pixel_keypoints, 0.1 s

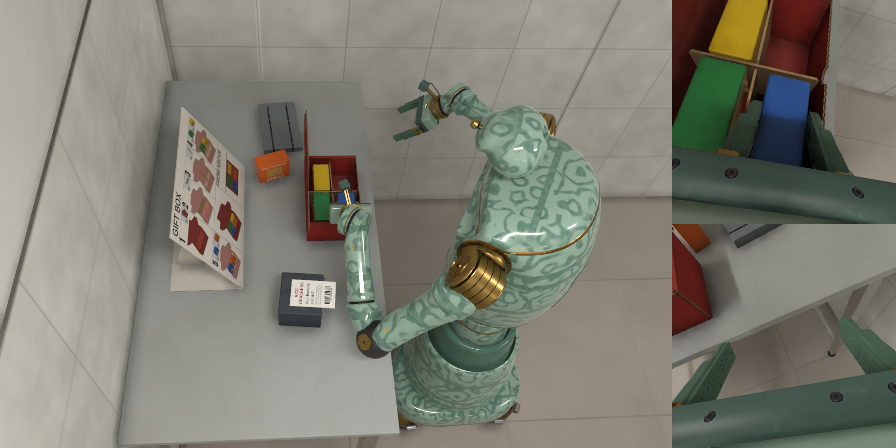R 196 -308 1916, -78 24 58, 16 -81 56, 108. L 31 -50 1758, -7 -23 97, 100 -2 7, 45. Base. Camera 2352, 5 -56 -83

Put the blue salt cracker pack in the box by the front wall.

R596329500 L514486500519472500500472500
